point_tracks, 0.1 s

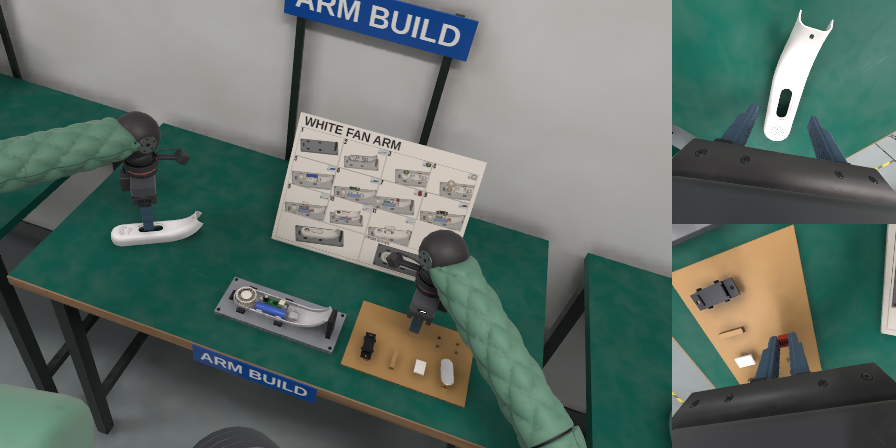R 165 202 1149, -13 71 69, 36 -62 70, 14. L -413 -26 1236, -13 71 69, 26 70 -67, 70. Base. Camera 964, 13 -71 -69
0: (430.2, 284.5, 1.066)
1: (413.6, 328.0, 1.137)
2: (417.9, 315.8, 1.160)
10: (141.0, 168.7, 1.153)
11: (147.6, 225.5, 1.206)
12: (146.2, 197.7, 1.266)
base: (0.000, 0.000, 0.000)

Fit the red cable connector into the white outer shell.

0: (409.1, 271.0, 1.045)
1: (394.5, 313.9, 1.120)
2: (397.2, 306.6, 1.134)
10: (140.9, 168.7, 1.154)
11: (147.5, 225.5, 1.206)
12: (146.1, 197.7, 1.266)
